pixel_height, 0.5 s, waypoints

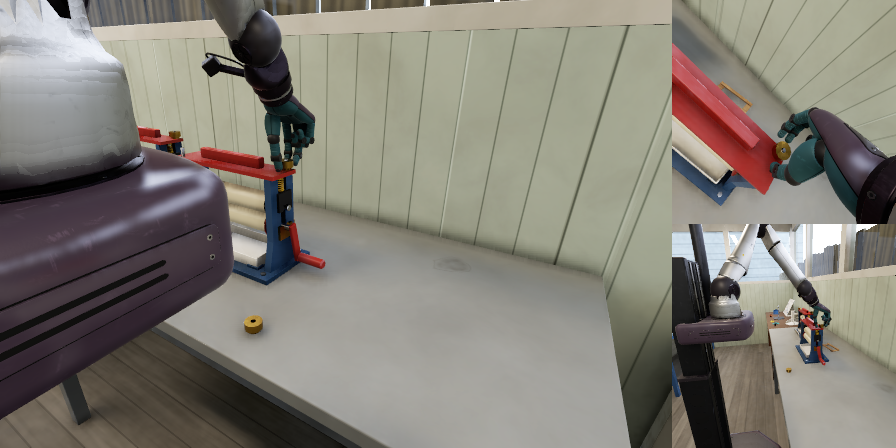R -97 167 693, 0 100 0, 33 0 95, 40, tips 15 19 125, 24 75 125, 6 74 126, -10 40 66, -22 39 60. Base. Camera 397, 1 40 92, 100 -2 0

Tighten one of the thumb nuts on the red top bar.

R284160229500361499501t500500500i500500500m500501500r500500500l500500500 B500500500
